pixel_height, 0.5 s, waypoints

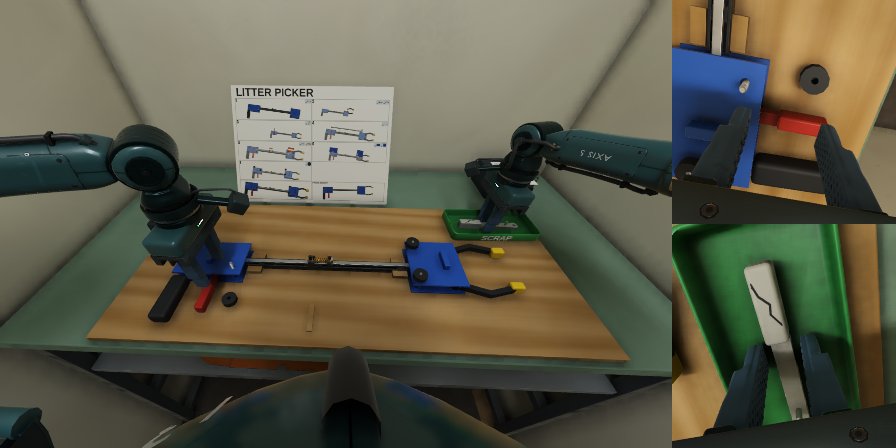R 363 409 444, -4 100 0, 2 0 100, 26. L -221 350 267, 0 100 1, -8 1 -100, 49. Base. Head 2 43. Camera 441, 0 68 73, 100 0 0

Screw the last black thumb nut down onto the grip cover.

R485221033501499500500 L223288058500398499500 B500500500 E501500
